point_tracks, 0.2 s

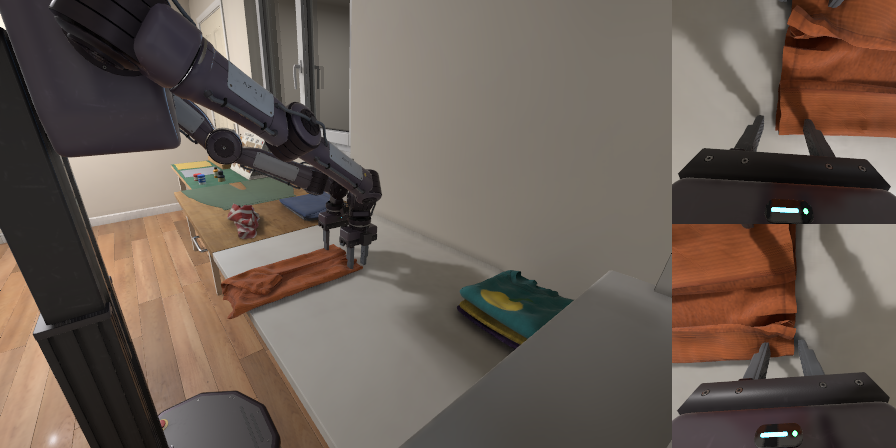R 66 121 954, -3 93 36, 83 -18 53, 40. L -5 72 1072, -3 93 36, -83 18 -53, 56. Base. Camera 1305, -1 -92 -39
0: (358.1, 226.0, 0.911)
1: (348.3, 263.7, 0.939)
2: (363.5, 259.1, 0.970)
10: (334.7, 211.3, 1.028)
11: (324.5, 245.6, 1.052)
12: (342.5, 241.1, 1.092)
base: (0.000, 0.000, 0.000)

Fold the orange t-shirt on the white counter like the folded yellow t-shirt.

0: (358.1, 226.0, 0.911)
1: (348.3, 263.7, 0.939)
2: (363.4, 259.1, 0.970)
10: (334.8, 211.2, 1.028)
11: (325.0, 245.5, 1.052)
12: (342.2, 241.1, 1.091)
